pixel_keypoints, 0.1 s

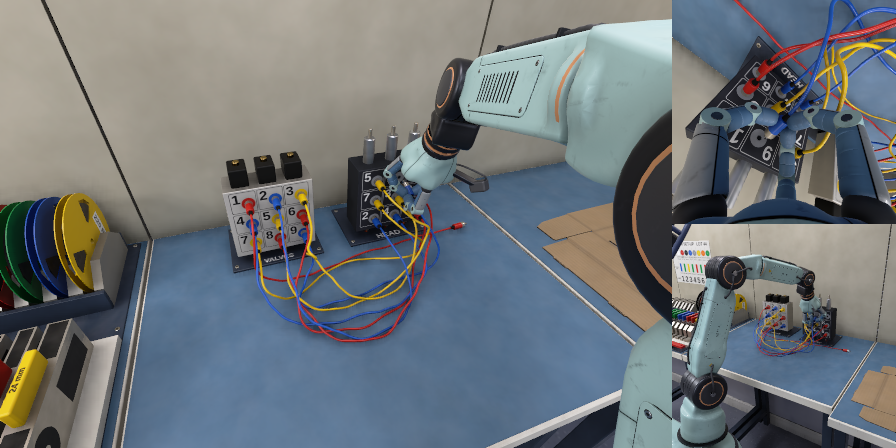R 138 -55 645, -14 45 88, -86 39 -33, 9, tips 0 -16 134, 9 7 131, -5 8 131. Base. Head -18 38. Camera 488, 0 -79 -62

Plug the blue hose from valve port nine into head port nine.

R593400508573454505565460509t500509495i497496498m501494498 B500500500
